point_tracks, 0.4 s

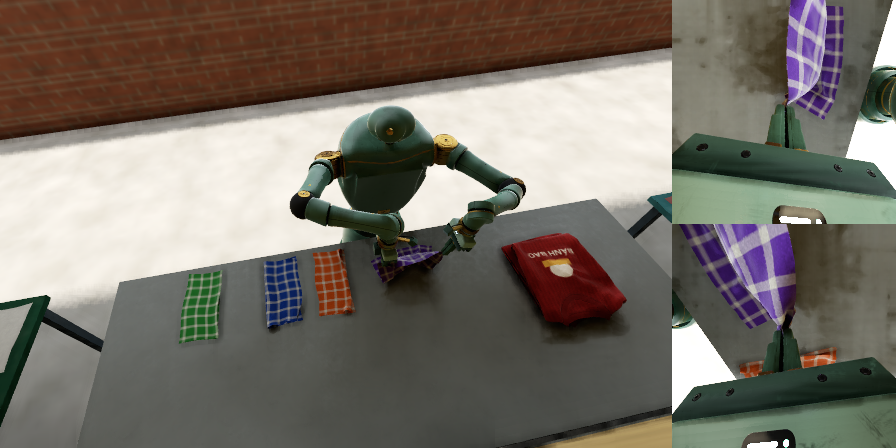R 176 139 1193, 3 63 77, 16 76 -63, 2. L 397 98 1184, -29 64 71, -15 -76 63, 2. Base. Camera 1955, -4 -62 -78
0: (386.3, 241.8, 1.101)
1: (382.7, 258.7, 1.200)
2: (384.2, 263.8, 1.186)
10: (463.7, 229.2, 1.099)
11: (443.8, 247.6, 1.191)
12: (445.9, 252.5, 1.177)
base: (0.000, 0.000, 0.000)

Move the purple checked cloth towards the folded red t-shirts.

0: (388.3, 256.8, 1.104)
1: (384.2, 271.4, 1.206)
2: (385.6, 276.3, 1.193)
10: (465.7, 245.7, 1.102)
11: (445.3, 261.7, 1.197)
12: (447.3, 266.5, 1.185)
